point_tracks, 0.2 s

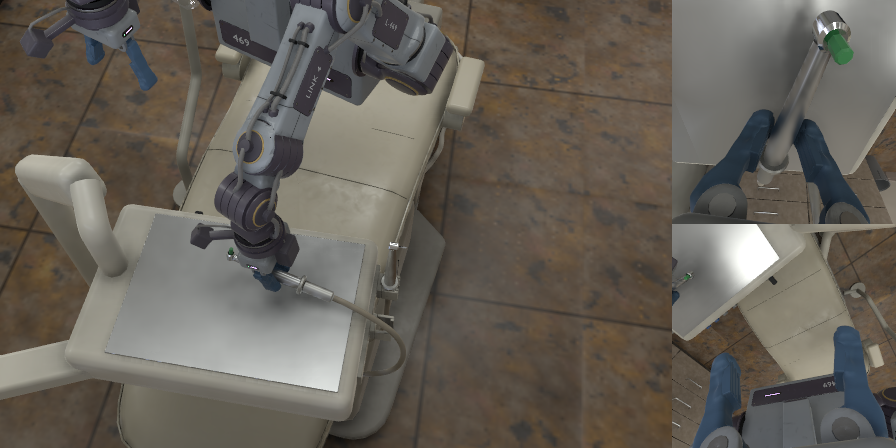R -274 -201 930, 2 53 85, -85 -44 29, 72. L -87 71 1053, 14 56 82, 36 -80 49, 16. Base. Camera 1880, -2 -53 -85
0: (91.7, -10.0, 0.828)
1: (148.0, 79.0, 0.916)
2: (92.6, 51.9, 0.943)
10: (255.9, 225.8, 0.956)
11: (279.9, 261.9, 1.062)
12: (269.8, 282.8, 1.045)
base: (0.000, 0.000, 0.000)

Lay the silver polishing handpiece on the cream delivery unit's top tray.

0: (91.7, -10.0, 0.828)
1: (148.1, 79.0, 0.916)
2: (92.7, 52.0, 0.943)
10: (242.0, 229.0, 0.980)
11: (275.1, 271.3, 1.076)
12: (269.3, 282.9, 1.066)
